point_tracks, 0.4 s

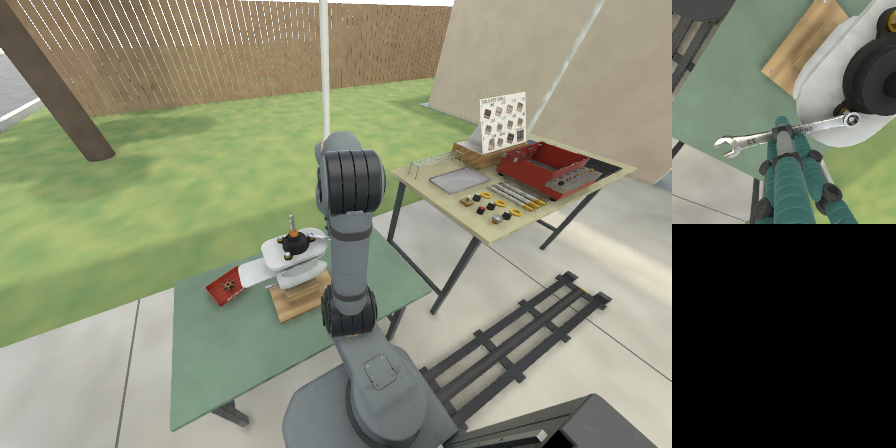R -6 41 752, 0 70 71, -94 24 -23, 21. Base. Camera 864, 0 -74 -67
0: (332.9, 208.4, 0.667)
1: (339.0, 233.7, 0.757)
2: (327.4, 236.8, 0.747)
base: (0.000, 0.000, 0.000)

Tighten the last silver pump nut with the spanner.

0: (328.9, 213.9, 0.648)
1: (332.1, 241.3, 0.732)
2: (325.9, 242.1, 0.729)
base: (0.000, 0.000, 0.001)
